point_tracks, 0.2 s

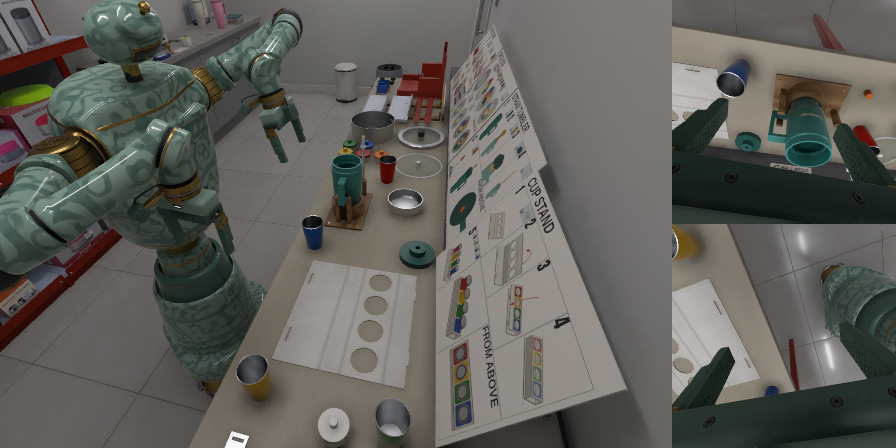R -266 36 700, 5 77 64, -94 -18 29, 110. L -119 -210 957, 30 79 54, 33 -62 71, 110. Base. Camera 698, -5 -77 -64
0: (182.6, 191.7, 0.623)
1: (230.0, 247.4, 0.681)
2: (176.3, 234.7, 0.719)
10: (274.5, 104.2, 0.891)
11: (301.0, 136.2, 1.003)
12: (281.1, 158.2, 0.910)
base: (0.000, 0.000, 0.000)

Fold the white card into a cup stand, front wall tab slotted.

0: (182.7, 192.4, 0.623)
1: (230.0, 248.1, 0.681)
2: (176.3, 235.3, 0.719)
10: (274.5, 104.5, 0.891)
11: (301.1, 136.5, 1.002)
12: (281.2, 158.5, 0.910)
base: (0.007, -0.009, 0.004)
